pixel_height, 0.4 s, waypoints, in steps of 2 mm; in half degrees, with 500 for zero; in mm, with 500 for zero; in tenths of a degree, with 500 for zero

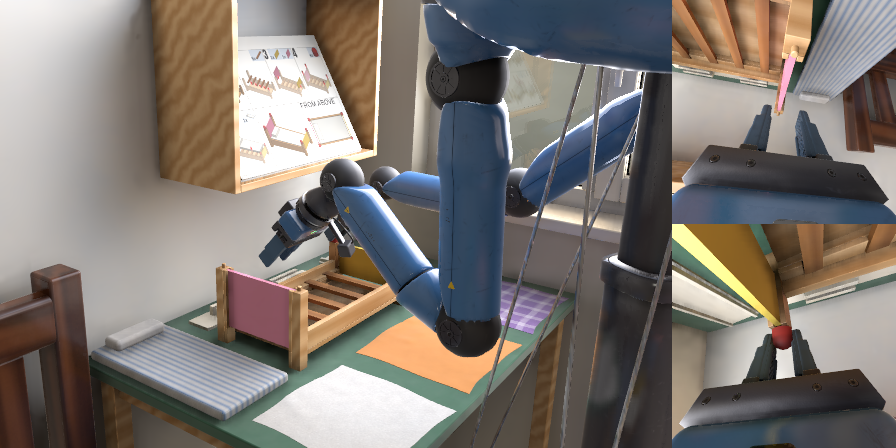R 10 522 1629, -49 70 52, -72 1 -69, 25. L -104 438 1227, -54 74 39, -58 0 -81, 36. Base. Camera 1399, 1 29 96, 100 -2 0

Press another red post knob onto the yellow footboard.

R334233436499500500475 L274253480500500500500 B500500500
